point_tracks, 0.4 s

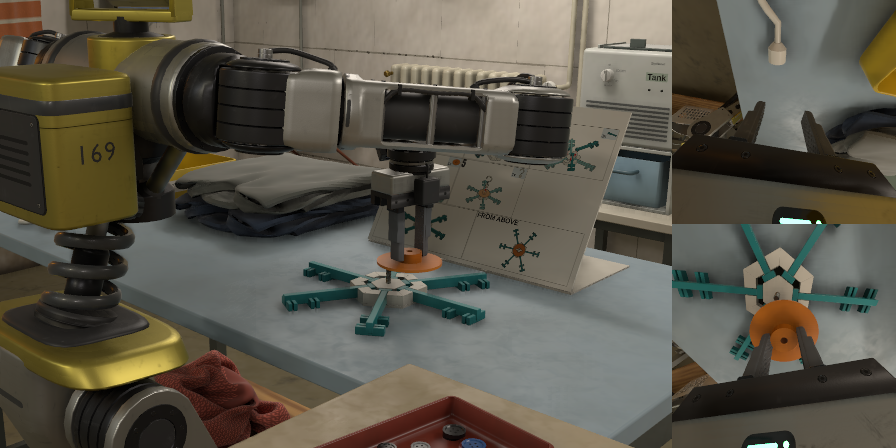R 107 37 1311, 0 96 26, 81 -15 57, 35. L -510 -99 1707, 31 95 -6, 72 -19 67, 52. Base. Camera 1269, 0 -96 -26
0: (410.3, 168.2, 1.279)
1: (393.9, 251.8, 1.295)
2: (422.4, 245.5, 1.326)
10: (49.3, 112.0, 1.714)
11: (84.5, 168.5, 1.731)
12: (49.9, 174.2, 1.683)
base: (0.000, 0.000, 0.000)

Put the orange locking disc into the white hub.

0: (410.3, 168.0, 1.279)
1: (396.6, 251.0, 1.298)
2: (419.8, 245.8, 1.324)
10: (26.9, 136.0, 1.728)
11: (65.3, 189.9, 1.749)
12: (33.4, 196.7, 1.694)
